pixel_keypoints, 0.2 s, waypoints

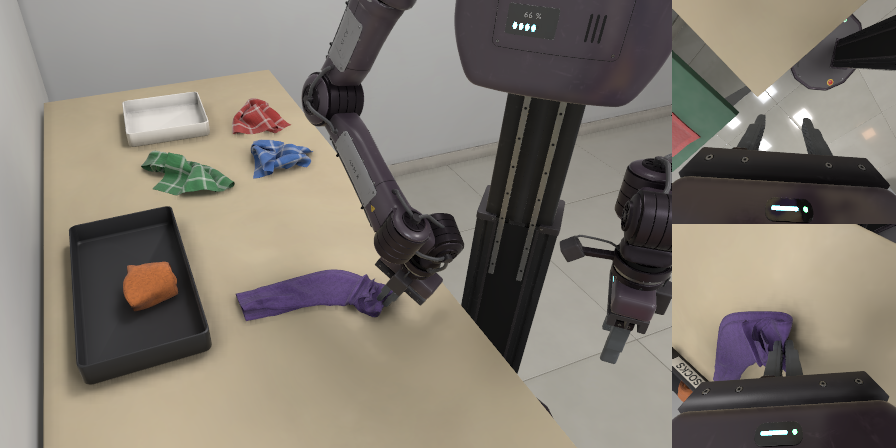R 97 142 1117, -37 57 73, 74 66 -15, 4. L 392 163 825, 0 80 60, 39 -55 74, 52. Base. Camera 803, 0 -80 -60

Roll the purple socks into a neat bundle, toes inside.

R571547499542596498554610495 L796575500773644500771696500 B500500500
